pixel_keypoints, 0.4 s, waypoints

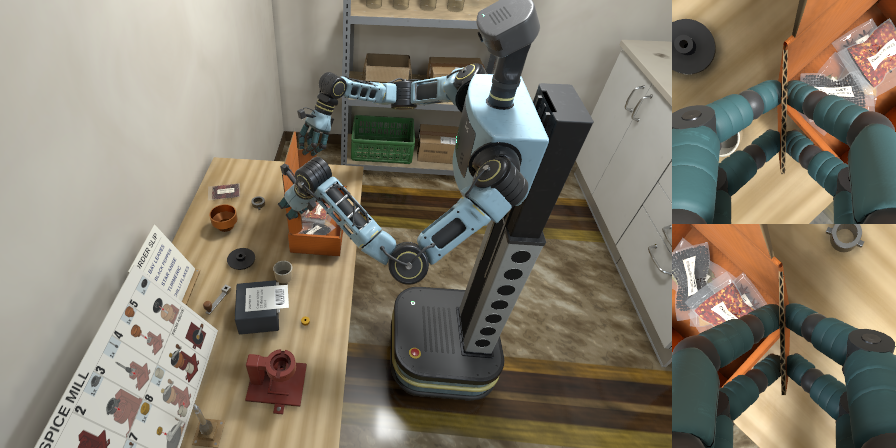R -91 -240 1455, -37 86 36, -61 -51 61, 0, tips 18 -7 131, 19 6 131, -19 7 130, -19 -7 130. L -119 -44 1259, -29 33 90, 75 -51 43, 0, tips 18 6 131, 19 -7 130, -19 -8 130, -19 6 130. Base. Camera 1862, 0 -71 -70

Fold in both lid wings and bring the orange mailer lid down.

R492346495476396495475393497t500516491i500477486m500480489r500519490 L479449514465470509462477508t500486493i500519489m500521489r500482490 B500500500
